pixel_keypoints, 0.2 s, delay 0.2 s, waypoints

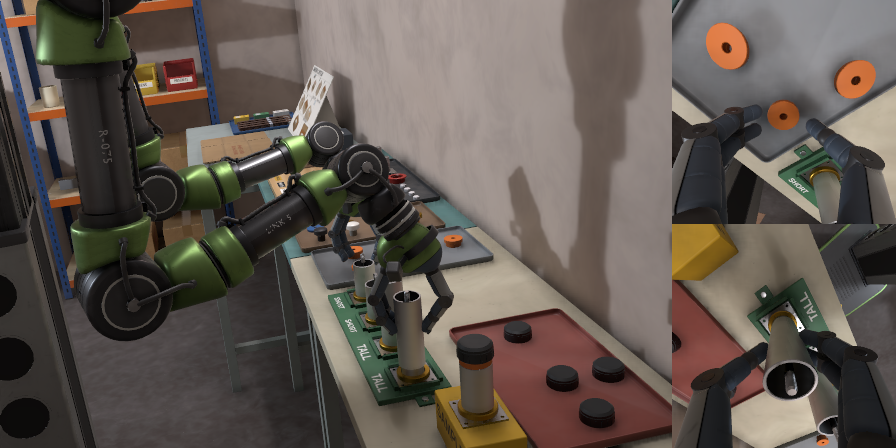R 109 143 1074, 6 93 35, -96 -5 27, 30, tips 0 -23 144, 12 24 146, -12 25 146. L 50 62 1494, 8 94 34, 83 12 -54, 48, tips 0 33 146, 12 -32 146, -12 -32 146. Base. Camera 1439, -10 -94 -33

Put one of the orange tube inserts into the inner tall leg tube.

R571543503585657504561654501t500522491i500480493m500480493 L519474504537561506511553504t500500500i500499500m500500500 B500500500
